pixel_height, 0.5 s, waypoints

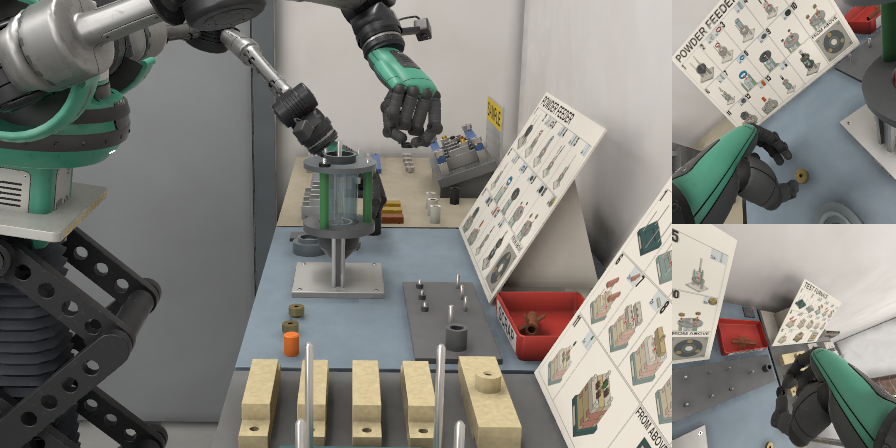R 99 236 1277, -13 99 -9, 64 1 -77, 5, tips 18 32 107, 19 60 108, 7 45 63, -10 42 56, -22 41 51. L 36 416 1586, 1 100 1, -100 1 2, 28, tips 15 -25 125, 24 -68 125, 6 -68 125, -10 -40 66, -21 -39 60. Base. Camera 475, 0 26 97, 100 -1 0

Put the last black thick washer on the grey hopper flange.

R370122257500510501495t500505498i501495497m500500500r500500500l500500500 L354216059t500500500i500501500m500501500r500500501l500501500 B500500500
